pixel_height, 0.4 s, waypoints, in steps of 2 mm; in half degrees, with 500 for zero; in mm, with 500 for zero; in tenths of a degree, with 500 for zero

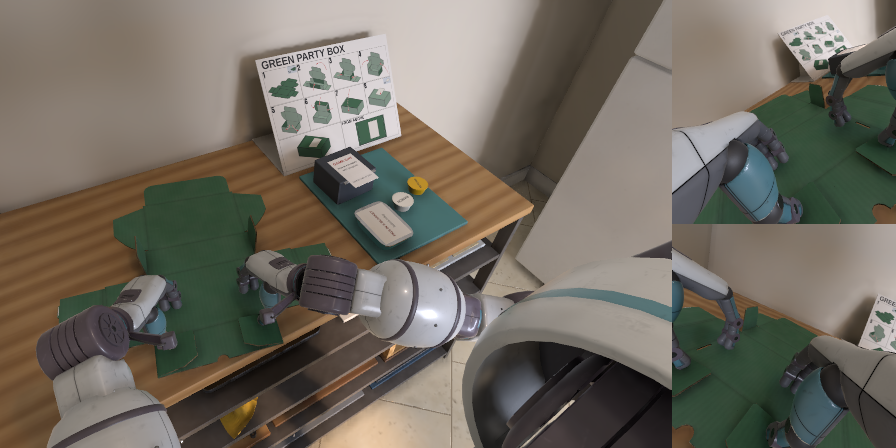R -91 757 522, -24 97 5, -52 -17 84, 56, tips 22 20 154, 30 96 155, 6 96 154. L -244 757 465, 17 97 19, 16 17 -97, 55, tips 23 -20 154, 30 -96 154, 6 -96 154. Base. Camera 1650, 7 71 70, 100 -9 0

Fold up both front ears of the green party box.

R263292457501507494501t495500499i500500500m500500500 L158316457500500500499t494500500i500500499m500500499 B500500500
